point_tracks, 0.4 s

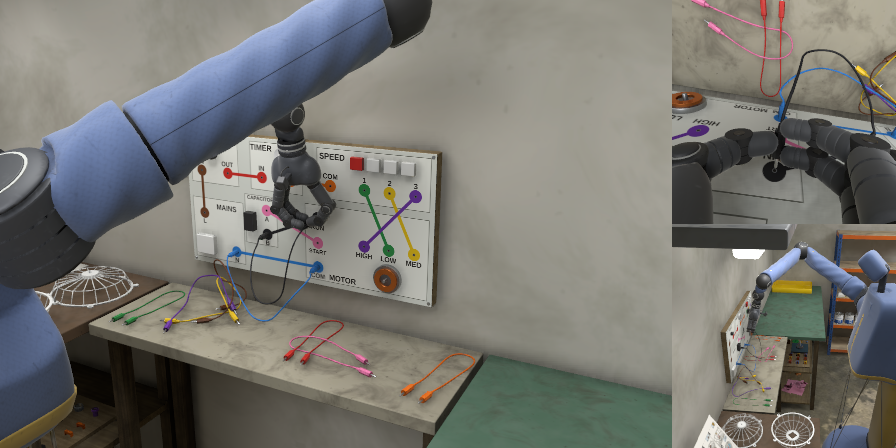R -69 1 1518, 12 87 48, -92 -8 39, 1, tips 0 -18 159, 15 6 162, -15 7 161. Base. Camera 1526, -1 -96 -29
0: (295.9, 175.3, 1.460)
1: (308.4, 223.9, 1.514)
2: (299.8, 223.1, 1.522)
3: (0.000, -0.018, 0.159)
4: (0.015, 0.006, 0.162)
5: (-0.015, 0.007, 0.161)
base: (0.000, 0.000, 0.000)

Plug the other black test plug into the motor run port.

0: (299.4, 175.6, 1.475)
1: (310.5, 224.4, 1.526)
2: (302.6, 223.6, 1.534)
3: (0.000, 0.008, 0.142)
4: (0.015, -0.016, 0.146)
5: (-0.015, -0.016, 0.146)
